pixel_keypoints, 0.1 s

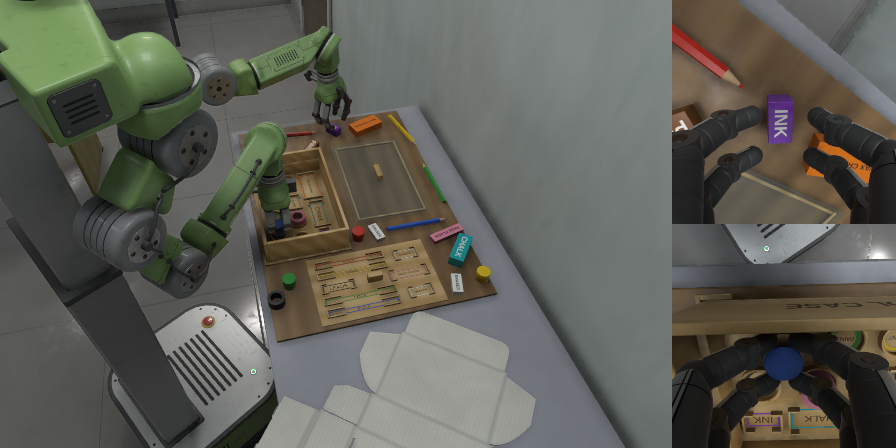R -141 -1 1216, 1 66 75, -24 -73 64, 7, tips 19 -12 146, 18 11 146, -18 11 146, -18 -11 146. L -8 -314 1495, 9 59 81, 67 -64 39, 34, tips 19 25 146, 18 -25 146, -18 -25 146, -18 25 146. Base. Camera 964, 0 -67 -74

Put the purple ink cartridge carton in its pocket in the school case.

R436451507442507508442498504t500503499i500496498m500497499r500504499 L492302509501343508491356510t500496499i500506499m500505499r500494499
